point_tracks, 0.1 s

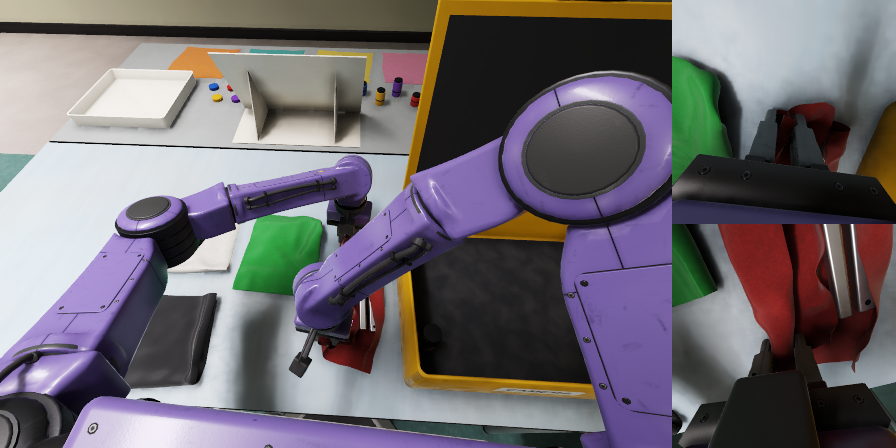R -19 225 604, 1 58 81, 98 17 -13, 27. L 30 33 743, 0 58 81, 98 15 -10, 21. Base. Head 6 54. Camera 642, 0 -58 -81
0: (323.1, 314.1, 0.506)
1: (314.3, 331.3, 0.607)
2: (336.9, 336.3, 0.601)
10: (348.8, 205.7, 0.646)
11: (355.1, 237.3, 0.741)
12: (338.7, 234.8, 0.745)
base: (0.000, 0.000, 0.000)
head: (0.100, 0.950)

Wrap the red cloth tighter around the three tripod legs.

0: (323.2, 313.8, 0.506)
1: (310.9, 330.4, 0.607)
2: (340.4, 336.9, 0.599)
10: (349.0, 205.4, 0.645)
11: (357.9, 237.5, 0.740)
12: (336.4, 234.1, 0.746)
head: (0.100, 0.951)
